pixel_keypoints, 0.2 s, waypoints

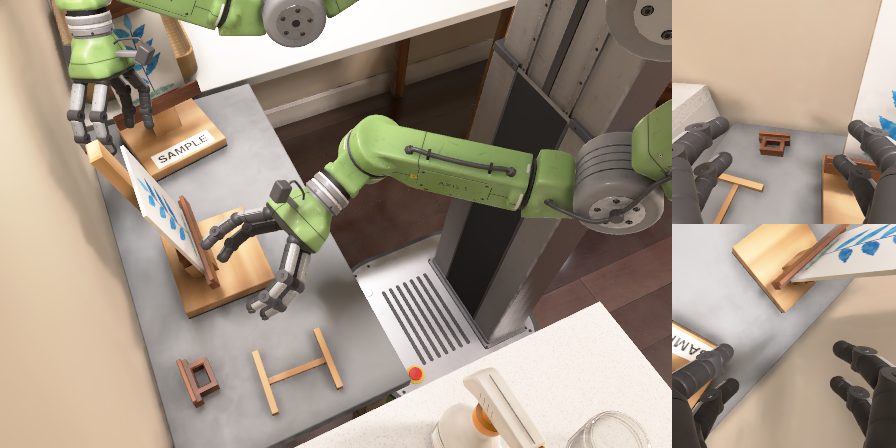R -337 -142 860, 5 86 52, -25 51 -82, 89, tips 18 -53 146, 18 52 147, -18 52 147, -18 -52 147. L -131 72 752, -72 69 -1, -60 -62 51, 107, tips 18 66 147, 18 -58 147, -18 -58 147, -18 56 147. Base. Camera 815, 0 -56 -83

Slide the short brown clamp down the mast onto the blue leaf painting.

R263247501303344502263385497t500501500i500500500m500499500r500499500 L453554460384625477422696493t500484500i500515500m500515500r500488500 B500500500
